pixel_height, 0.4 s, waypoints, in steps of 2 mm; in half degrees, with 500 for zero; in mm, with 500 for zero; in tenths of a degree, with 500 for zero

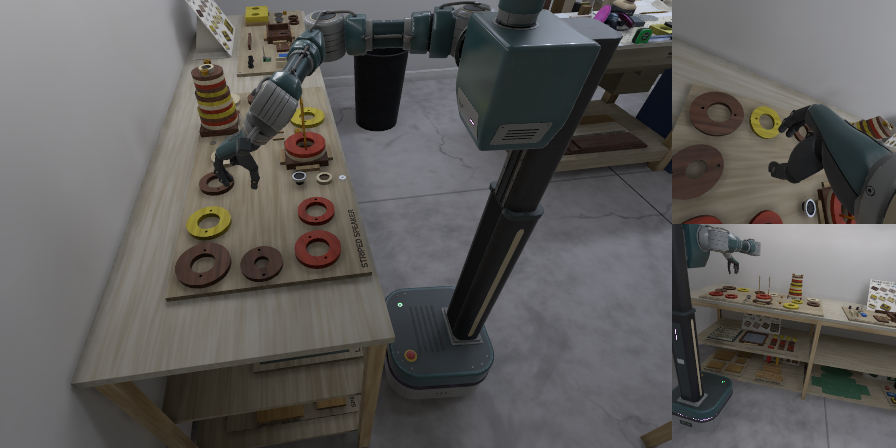R -227 531 665, 0 100 2, -96 -1 29, 50, tips 15 15 125, 24 79 126, 6 79 126, -10 40 66, -22 39 59. Base. Camera 1584, -1 71 70, 100 1 0

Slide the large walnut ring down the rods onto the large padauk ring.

R215249473498495501499t500500500m500500500r500500500l500500500 B500500500
